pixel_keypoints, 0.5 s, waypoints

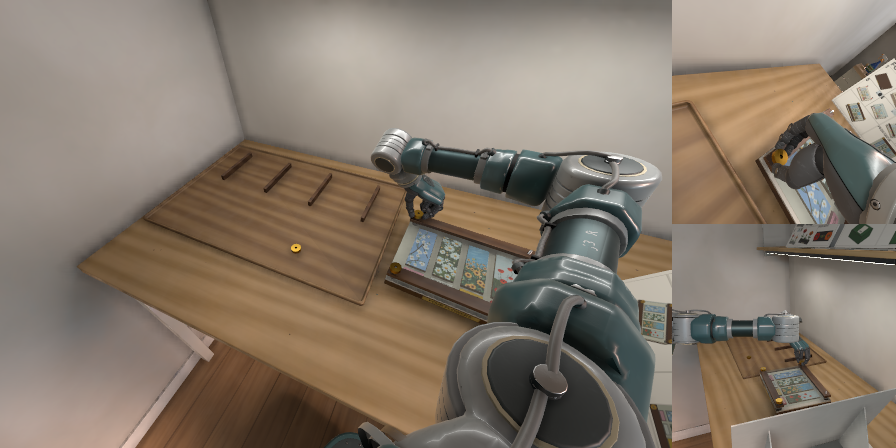R 221 -30 705, 0 69 73, 100 -3 2, 17, tips 14 29 124, 24 62 125, 5 61 124, -10 43 56, -22 42 50. Base. Head -38 46. Camera 555, 0 -69 -72

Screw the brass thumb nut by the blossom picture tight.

R593427500573480503590483494t501497500i500503500m500503500r500500500l500500500 B500500500
